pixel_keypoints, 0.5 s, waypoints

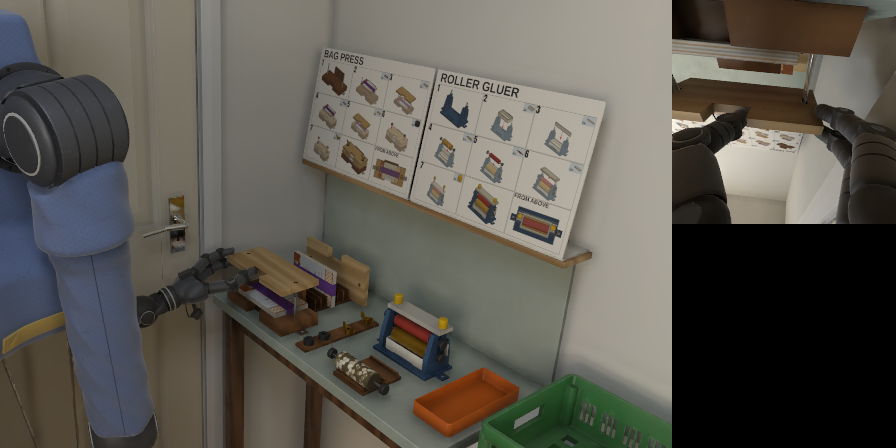R -249 105 1759, 80 -39 45, -58 -30 76, 86, tips 0 -57 177, 15 50 178, -15 53 178. Base. Camera 837, 5 -94 -35

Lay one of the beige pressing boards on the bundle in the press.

R360619511410597515393578507t500516499i500487499m500485499 B500500500
